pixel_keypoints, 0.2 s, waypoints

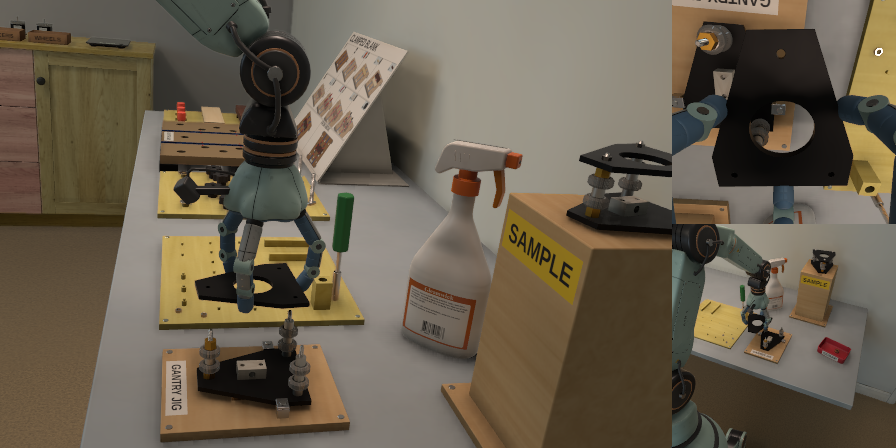R -90 69 779, -10 93 35, 21 -32 92, 86, tips 0 -52 147, 44 24 146, -43 25 146. Base. Camera 440, 10 -93 -34

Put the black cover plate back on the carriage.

R436455442414631452443582439t500521497i474484494m525485494 B500500500
